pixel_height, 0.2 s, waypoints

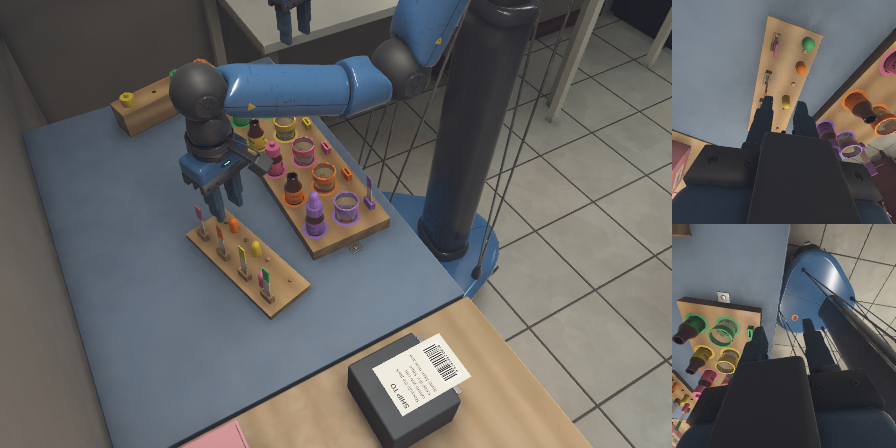R -88 647 1066, 1 100 -1, 65 0 76, 46. L -180 667 590, 0 100 0, 64 0 77, 28. Base. Camera 792, 0 77 63, 100 0 0

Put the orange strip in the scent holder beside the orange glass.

R296025144501493501500 L214213122500509500500 B500500500
